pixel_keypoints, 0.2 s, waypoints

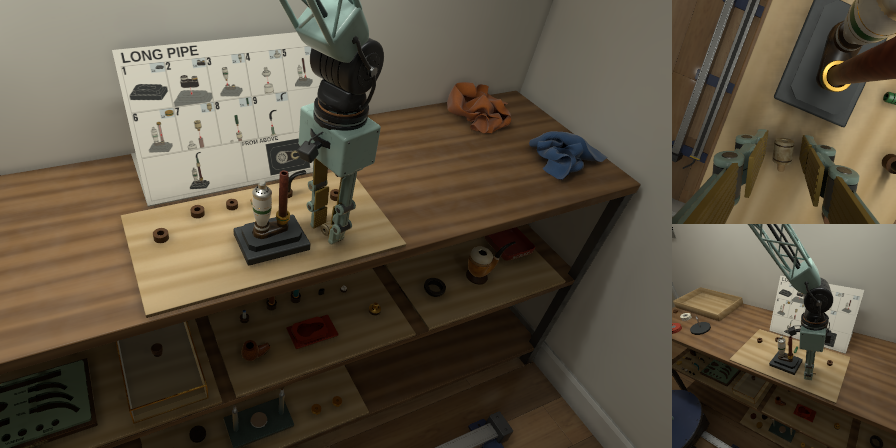R -16 -1 1037, -10 74 67, -64 -56 53, 43. Camera 732, 9 -74 -67

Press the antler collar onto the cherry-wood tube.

R497423500495502510487492490
